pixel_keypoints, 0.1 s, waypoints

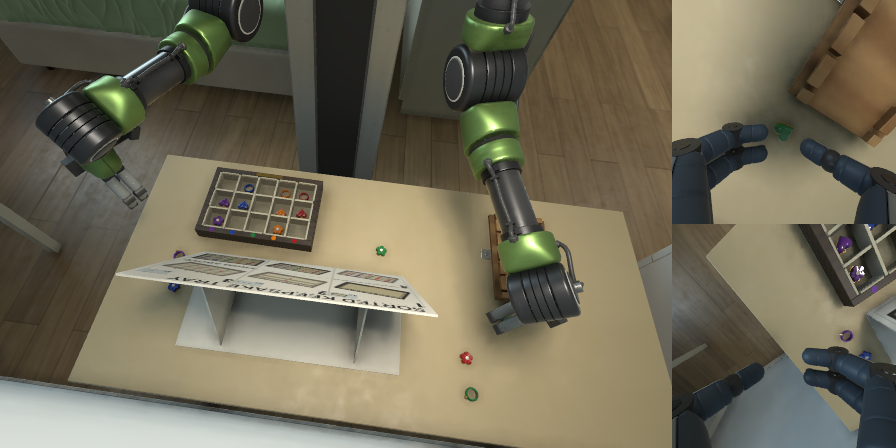R -409 -64 723, -3 48 88, 77 57 -28, 36, tips 0 -28 130, 12 26 131, -12 26 131. L 341 183 718, -4 48 88, 94 -27 19, 30, tips 0 24 129, 12 -23 131, -12 -23 130. Base. Camera 730, 3 -48 -88

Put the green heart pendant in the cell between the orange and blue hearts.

R257391499281438499299462499t500499500i500500500m500500500 L705613508682635506663646507t500500500i500500500m500500500 B500500500
